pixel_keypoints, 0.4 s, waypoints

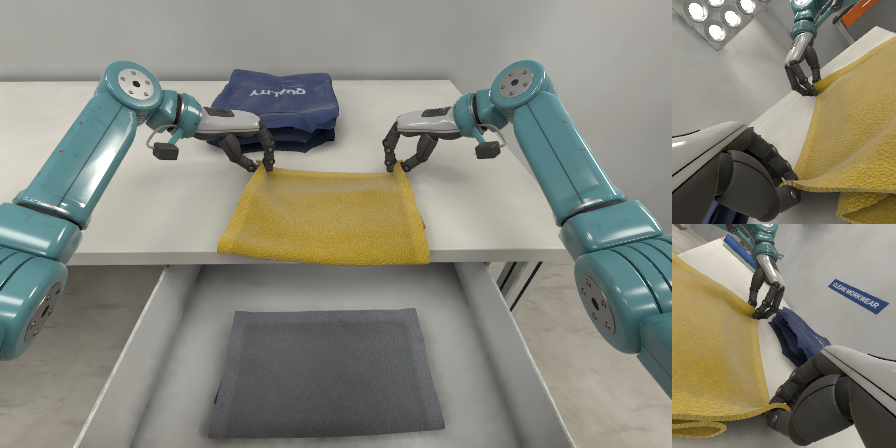R 112 -105 589, -25 61 75, -81 -55 18, 0, tips 15 41 123, 21 55 125, 4 55 124. L -137 -104 586, 25 61 75, -80 57 -19, 1, tips 15 -41 123, 21 -58 125, 4 -57 125. Base. Head 0 41. Camera 1133, 0 -75 -66

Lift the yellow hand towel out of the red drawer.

R595329496573423494555407500t500490502i500507500m500508501 L387329497411424494429407500t500510502i500495500m500494500 B500500500 E500501
